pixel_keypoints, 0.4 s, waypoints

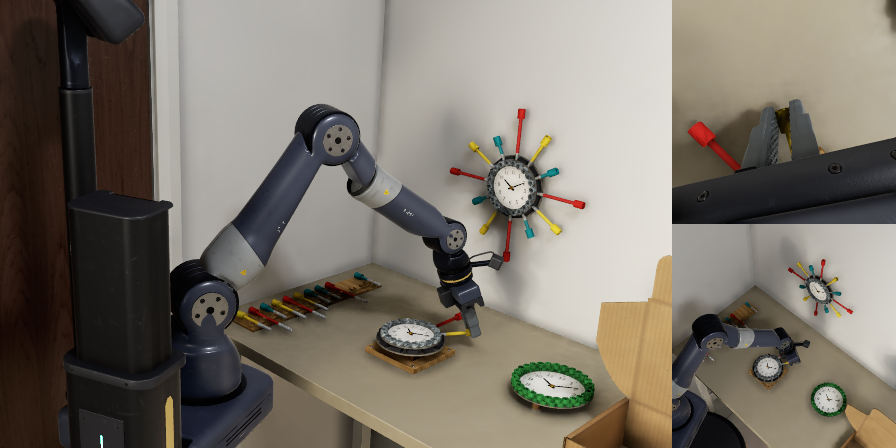R 283 216 1804, 31 87 38, 25 31 -92, 13. Camera 1607, 4 -95 -31

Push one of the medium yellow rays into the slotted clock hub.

R619582500630648502638662497
